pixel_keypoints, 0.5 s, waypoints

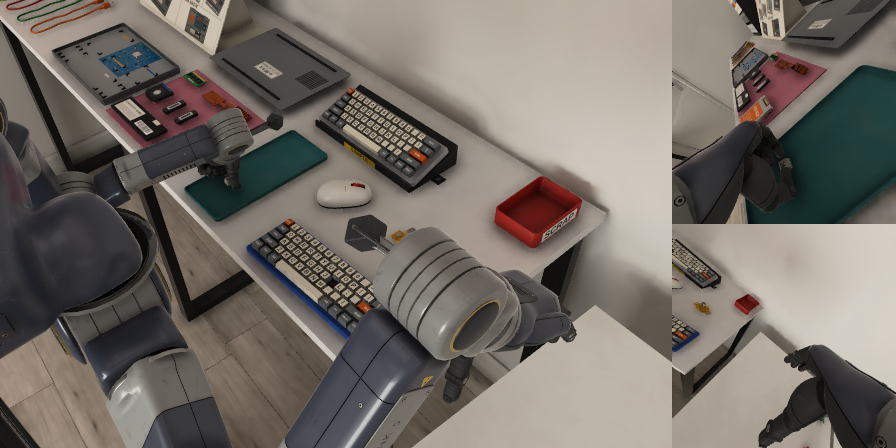R 152 126 644, 5 70 71, 74 -50 45, 96, tips 15 -12 123, 21 106 124, 4 106 125, -13 107 122, -28 104 102. L -224 -89 1390, 5 70 71, 54 58 -61, 6, tips 17 -32 106, 18 -62 108, 6 -44 74, -10 -40 66, -21 -39 59. Base. Camera 920, -5 -70 -71

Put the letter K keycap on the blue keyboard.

R671572500 L383368500395439501391432498t500499499i501505499m500500500r500500499l500500500
